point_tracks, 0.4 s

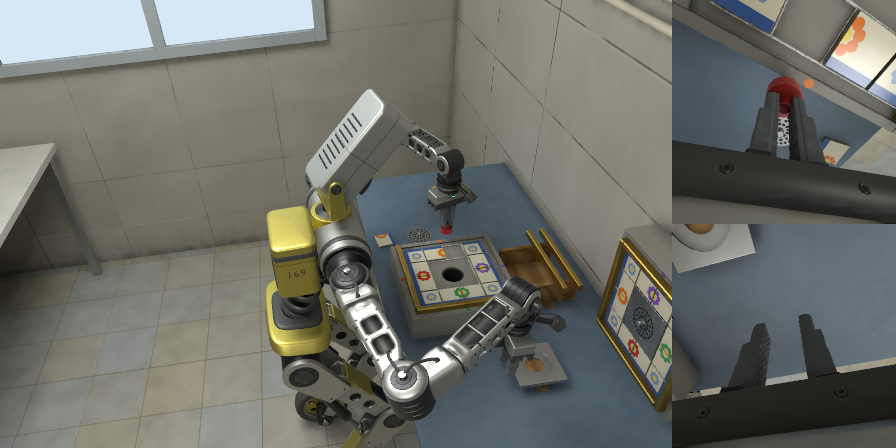R 375 303 1200, 7 79 61, 11 60 -79, 28. L 331 -7 1642, 8 79 61, -92 29 -25, 11. Base. Camera 1161, -8 -79 -61
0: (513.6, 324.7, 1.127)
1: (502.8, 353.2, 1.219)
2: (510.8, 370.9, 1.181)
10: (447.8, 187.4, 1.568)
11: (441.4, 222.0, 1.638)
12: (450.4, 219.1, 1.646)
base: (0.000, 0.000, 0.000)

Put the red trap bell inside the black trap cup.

0: (513.6, 324.9, 1.127)
1: (502.8, 353.2, 1.219)
2: (510.8, 371.0, 1.181)
10: (452.9, 207.3, 1.489)
11: (447.7, 242.4, 1.560)
12: (453.8, 240.3, 1.565)
